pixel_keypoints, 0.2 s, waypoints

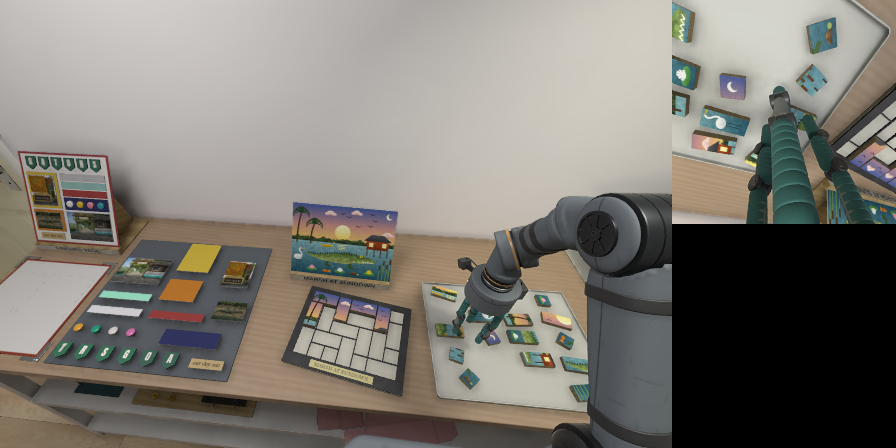R 338 266 768, -1 74 67, -45 60 -66, 49. Base. Camera 777, 0 -74 -67

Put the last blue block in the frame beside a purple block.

R668620494656645491646674499 B500500500
